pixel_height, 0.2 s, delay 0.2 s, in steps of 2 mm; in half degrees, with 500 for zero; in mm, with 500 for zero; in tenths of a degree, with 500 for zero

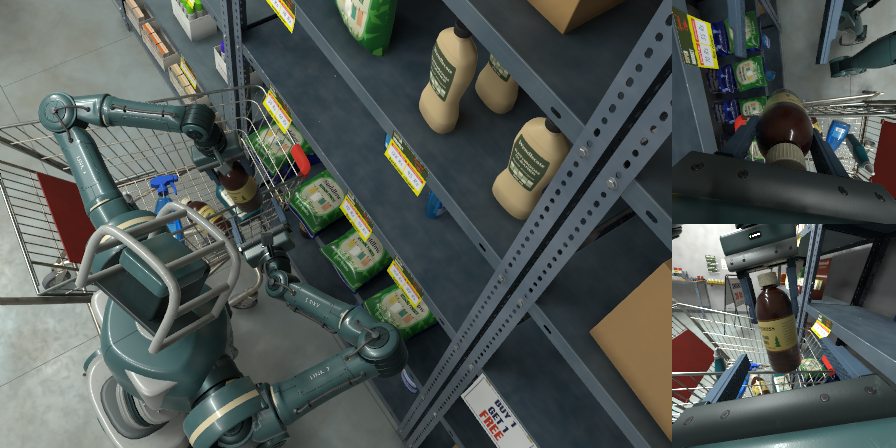R -86 1512 834, -35 13 93, 87 -32 37, 98. L -142 1483 921, 29 96 -2, -93 28 -23, 67. Base. Camera 2522, 6 88 47, 100 -7 0

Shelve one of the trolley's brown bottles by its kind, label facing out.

R254213505500500500500 L233175525496483496489 B500500500
